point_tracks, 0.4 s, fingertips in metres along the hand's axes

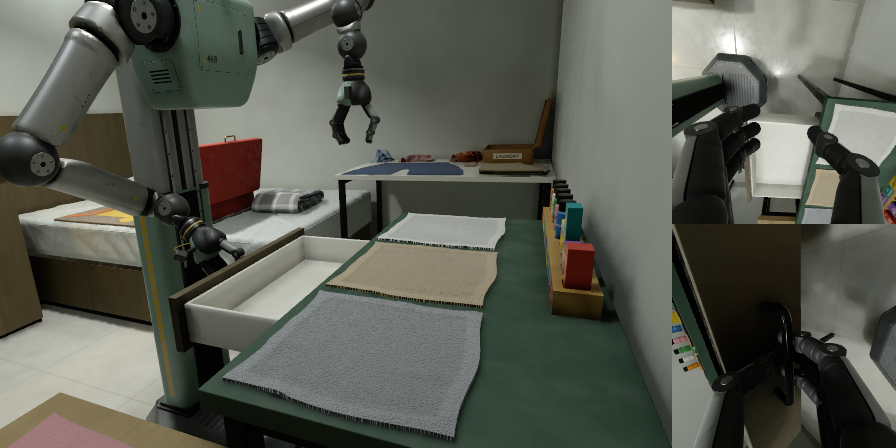R -218 122 981, 73 67 -14, -56 70 44, 0, tips 0 -7 141, 23 3 145, 0 10 149, -23 2 145. L 54 -235 1157, 5 97 25, 92 5 -40, 54, tips 0 37 145, 23 -35 146, 0 -35 147, -23 -35 146. Base. Camera 1121, -5 -97 -25
0: (204.4, 240.9, 0.998)
1: (242.3, 273.1, 0.977)
2: (238.3, 278.8, 0.986)
3 thumb: (0.000, -0.007, 0.141)
4 index: (0.023, 0.003, 0.145)
5 middle: (0.000, 0.010, 0.149)
6 ring: (-0.023, 0.002, 0.145)
10: (353.1, 90.5, 1.127)
11: (367.9, 136.2, 1.142)
12: (342.5, 137.0, 1.172)
13 thumb: (0.000, 0.037, 0.145)
14 index: (0.023, -0.035, 0.146)
15 middle: (0.000, -0.035, 0.147)
16 ring: (-0.023, -0.035, 0.146)
base: (0.000, 0.000, 0.000)

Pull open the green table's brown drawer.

0: (204.1, 240.6, 0.998)
1: (244.7, 269.1, 0.971)
2: (235.2, 282.4, 0.992)
3 thumb: (0.000, -0.025, 0.144)
4 index: (0.023, 0.024, 0.146)
5 middle: (0.000, 0.023, 0.147)
6 ring: (-0.023, 0.024, 0.145)
10: (353.1, 90.4, 1.127)
11: (368.0, 136.1, 1.142)
12: (342.3, 137.0, 1.172)
14 index: (0.023, -0.035, 0.147)
